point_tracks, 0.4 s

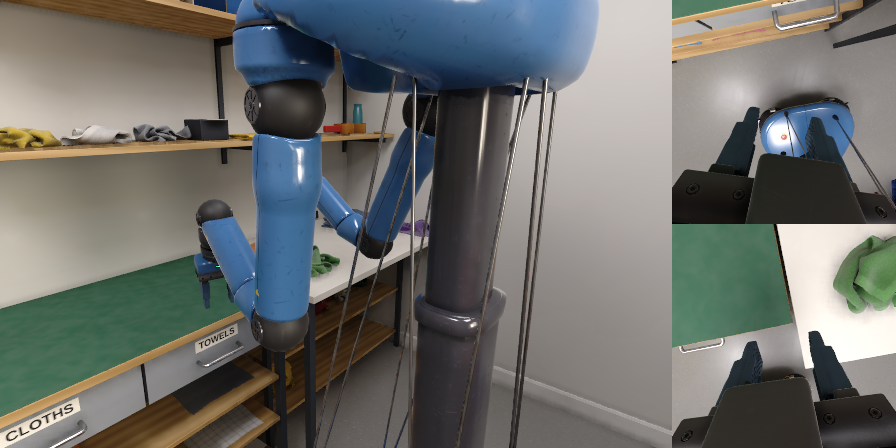R -156 35 1348, -29 83 47, 65 -19 74, 50. L -287 183 993, -8 90 43, 87 -15 47, 50. Base. Camera 1383, 1 -97 -25
0: (297.1, 202.5, 1.292)
1: (280.4, 235.6, 1.323)
2: (295.9, 231.2, 1.374)
10: (215.8, 255.3, 0.941)
11: (232.2, 294.3, 1.009)
12: (203.5, 300.9, 0.976)
base: (0.000, 0.000, 0.000)

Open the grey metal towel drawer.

0: (297.3, 202.6, 1.293)
1: (280.5, 235.6, 1.324)
2: (296.0, 231.3, 1.375)
10: (216.1, 255.1, 0.942)
11: (232.4, 294.1, 1.010)
12: (203.7, 300.7, 0.977)
base: (-0.002, 0.028, -0.003)
